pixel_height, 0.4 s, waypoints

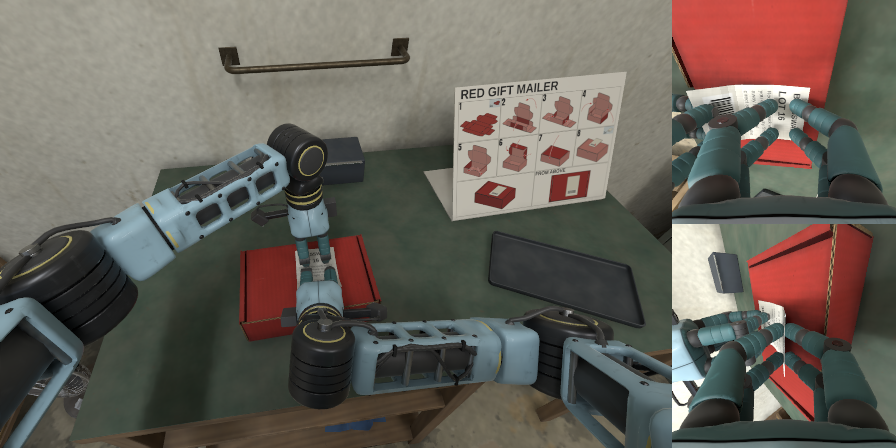R -28 492 295, -6 63 78, 6 78 -62, 0, tips 19 -6 130, 19 7 130, -19 6 131, -19 -7 131. L -41 503 375, 7 99 -8, -17 9 98, 11, tips 19 13 130, 19 -14 131, -19 -14 131, -19 14 131. Base. Camera 596, 0 75 67, 100 0 0

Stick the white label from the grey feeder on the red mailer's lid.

R319286106466496513500t500502500i500497499m500496498r500506498 L314256084500500500501t500501501i500500500m500501500r500500500 B500500500
